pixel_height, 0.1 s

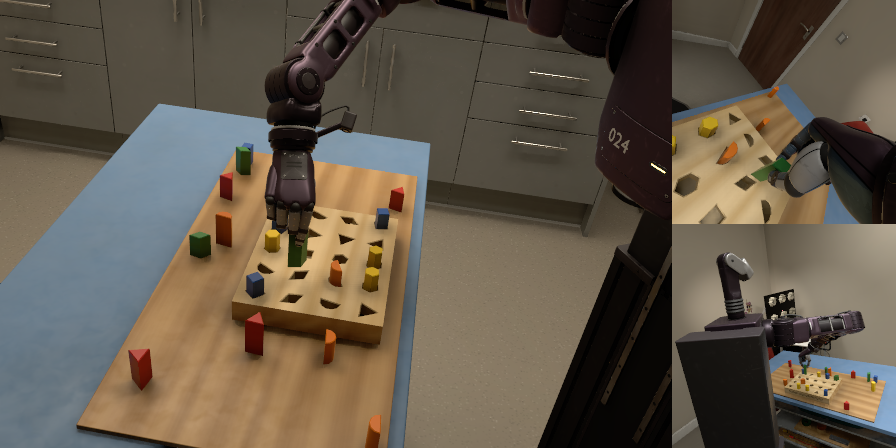R -5 552 751, 0 100 0, 7 0 -100, 5, tips 13 25 104, 13 48 105, 5 38 53, -8 35 47, -18 35 43. Base. Camera 675, 5 58 82, 100 -8 0

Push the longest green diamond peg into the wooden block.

R300240107500492500495t500511497i502490496m500500500r500500500l500500500 B500500500
